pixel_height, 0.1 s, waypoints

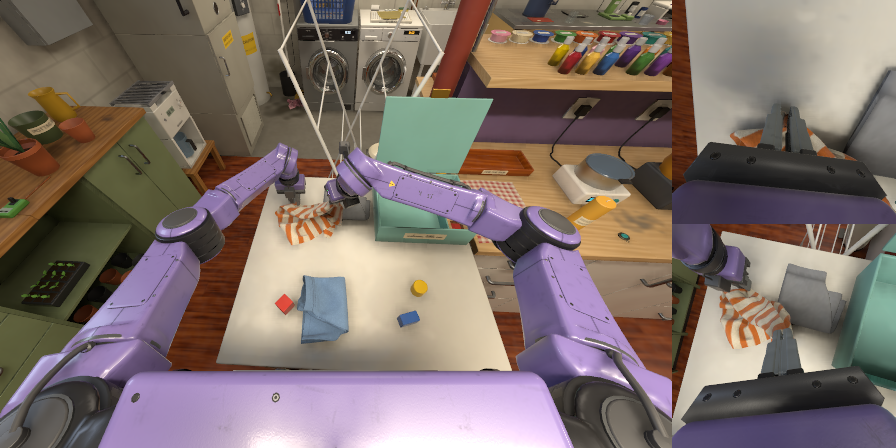R 7 478 428, -19 86 47, 93 0 38, 2. L -153 637 552, 0 100 9, 100 0 1, 12. Base. Head 0 55. Camera 652, 0 82 57, 100 0 0

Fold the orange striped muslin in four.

R337196173500500500499 L293200012500500500496 B500500500 E501500
